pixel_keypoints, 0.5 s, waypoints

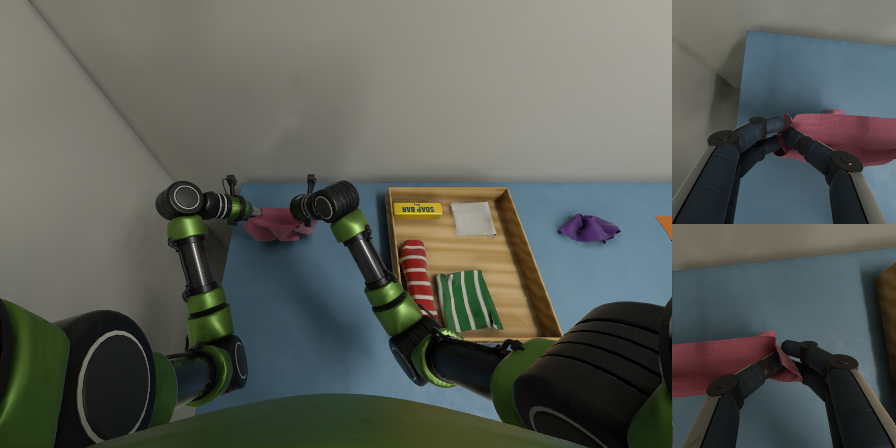R -67 -30 810, 1 8 100, 100 0 -1, 0, tips 0 -6 143, 12 6 145, -12 5 145. L -253 -28 810, 1 8 100, 100 0 -1, 0, tips 0 6 143, 12 -7 145, -12 -7 145. Base. Head 0 60. Camera 866, 0 -50 -87

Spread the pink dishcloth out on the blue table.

R471475499472483499479483499t500508496i500494497m500494497 L396474499415484499408484499t500495498i500503499m500503499 B500500500 E500500
